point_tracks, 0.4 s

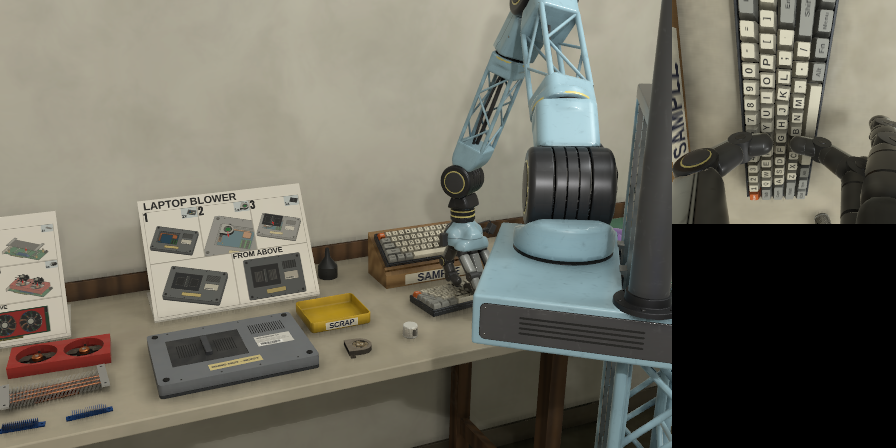R 319 159 1772, 5 96 27, 45 21 -87, 20, tips 0 -26 158, 30 113 166, 0 17 160, -30 113 166. Base. Camera 744, -2 -95 -31
0: (461.9, 240.5, 1.740)
1: (457.4, 283.9, 1.789)
2: (467.0, 288.5, 1.755)
3: (0.000, -0.026, 0.158)
4: (0.030, 0.113, 0.166)
5: (0.000, 0.017, 0.160)
6: (-0.030, 0.113, 0.166)
base: (0.000, 0.000, 0.000)

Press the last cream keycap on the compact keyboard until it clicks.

0: (464.6, 239.5, 1.730)
1: (462.6, 284.9, 1.770)
2: (472.0, 288.2, 1.737)
3: (0.000, -0.022, 0.158)
4: (0.030, 0.122, 0.159)
5: (0.000, 0.019, 0.160)
6: (-0.030, 0.123, 0.159)
